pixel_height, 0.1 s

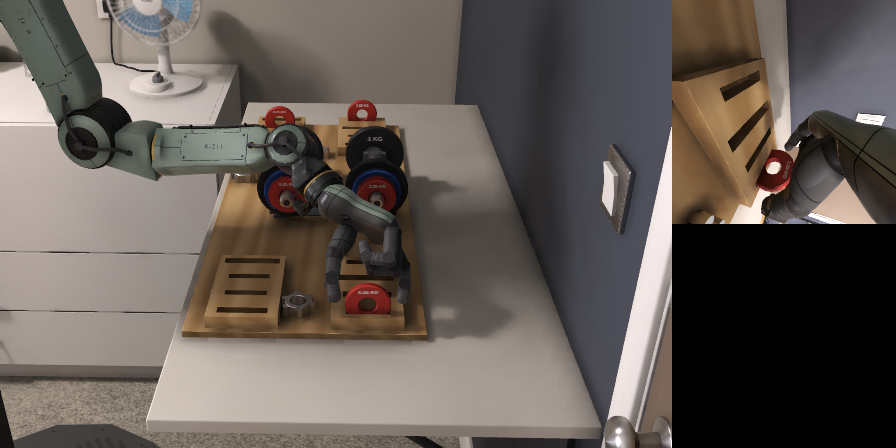R 53 672 1014, -2 62 -79, 100 0 -2, 55, tips 19 5 149, 19 107 150, 8 52 90, -13 48 80. Base. Camera 738, 0 48 88, 100 -1 0

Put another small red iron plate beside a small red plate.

R368297056500500500501t499500500i500500500m500500500r500500500 B500500500
